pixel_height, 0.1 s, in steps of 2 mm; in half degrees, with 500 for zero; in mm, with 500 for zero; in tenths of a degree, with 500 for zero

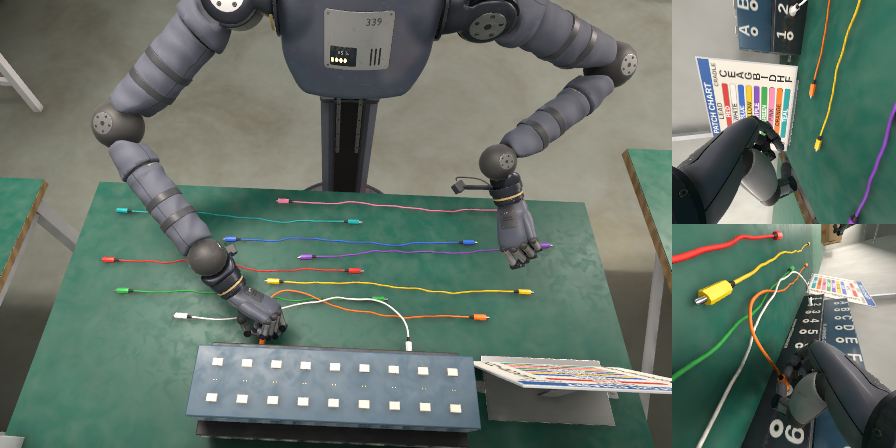R -140 925 227, -3 75 -66, 100 0 -5, 2, tips 20 35 107, 18 59 108, 6 46 62, -10 44 56, -22 42 51. L 432 850 400, 66 72 -20, 29 0 96, 9, tips 18 -30 106, 18 -65 108, 6 -43 74, -10 -40 66, -22 -39 60. Base. Camera 1760, 2 87 49, 100 -2 0

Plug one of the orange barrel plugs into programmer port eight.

R261341418500500500498t501522485i504480486m500500499r500500500l500500500 L524254455500500500501t500500500i500500500m500500500r500500500l500500500 B500500500
